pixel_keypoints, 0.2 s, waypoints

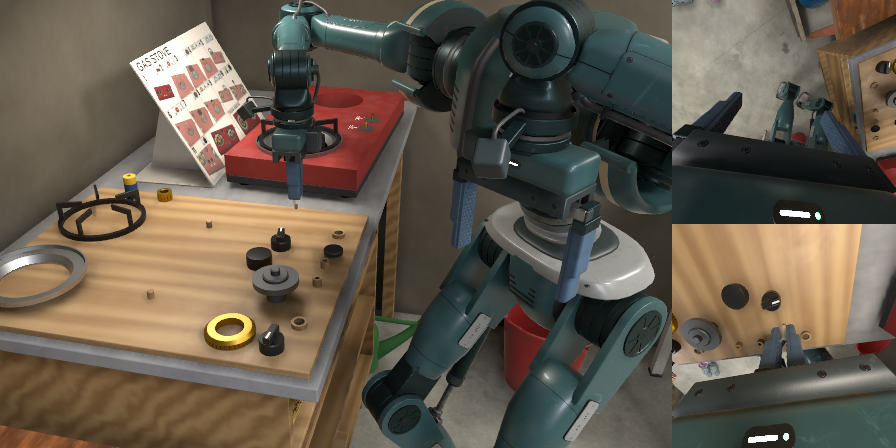R -70 -58 1077, 0 88 48, 15 -47 87, 8. L 167 33 597, 0 87 49, -64 -37 67, 110. Base. Camera 586, 0 -88 -48

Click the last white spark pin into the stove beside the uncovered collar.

R447322536448422538452415531 L692375500
